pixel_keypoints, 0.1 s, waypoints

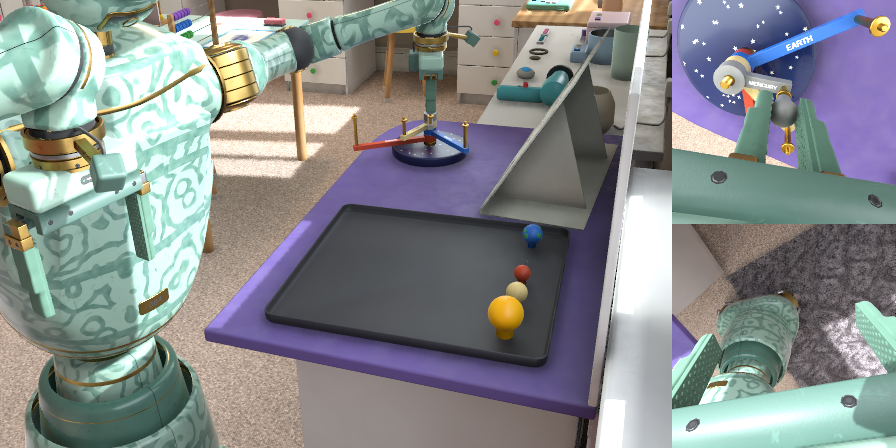R -231 48 741, 5 88 47, -60 40 -70, 110. L 199 -251 1609, 6 86 51, -11 51 -85, 20. Base. Camera 671, -5 -88 -47

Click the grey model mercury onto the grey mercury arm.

R235401500312530500203620500 L593240502593327503593318499 B500500500
